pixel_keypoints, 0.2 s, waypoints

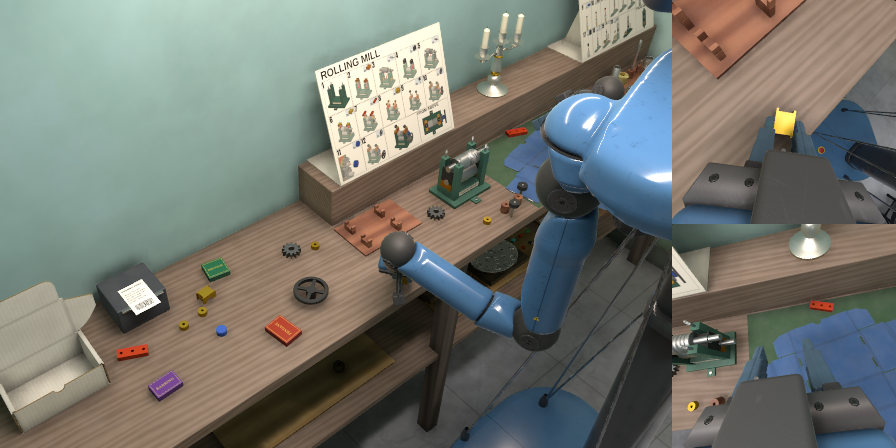R 576 -286 1896, -44 19 88, 77 -42 48, 50. L 162 121 1657, 14 30 94, 96 19 -21, 26. Base. Camera 1224, 1 -74 -67

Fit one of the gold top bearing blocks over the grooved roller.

R738323500 L563552498570572499561569496 B500500500
